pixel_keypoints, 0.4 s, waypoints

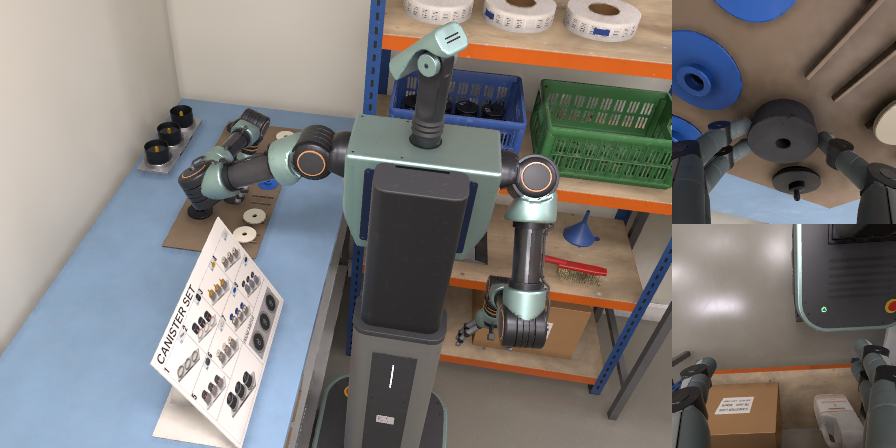R 436 351 1845, -3 75 66, -98 -14 10, 126, tips 0 -75 146, 12 74 147, -12 74 147. L -309 -99 1898, -33 80 50, 44 60 -66, 60, tips 0 39 145, 12 -38 146, -12 -38 147. Base. Camera 2070, 3 -75 -66

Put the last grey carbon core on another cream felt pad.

R654636500 L407397498400456501393438495t500495500i500504500m500504500 B500500500
